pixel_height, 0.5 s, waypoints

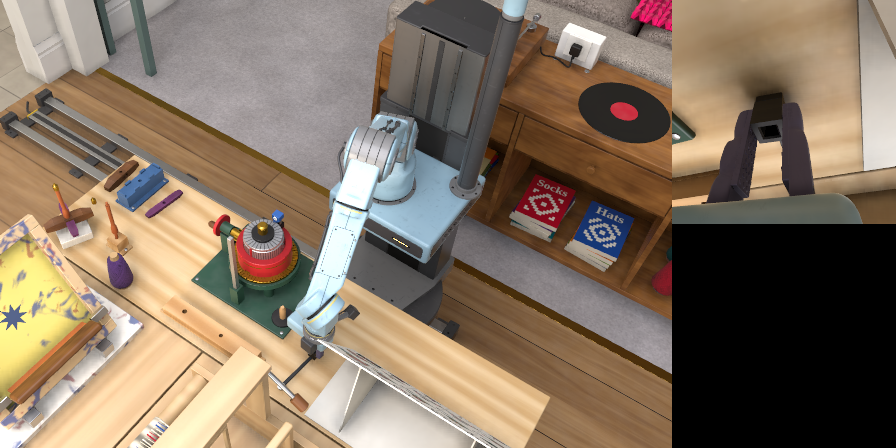R 14 1397 769, 0 100 0, 76 0 -65, 20. Base. Camera 1423, 3 77 63, 100 -4 0

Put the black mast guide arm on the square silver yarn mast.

R318347039500499500480 B500500500
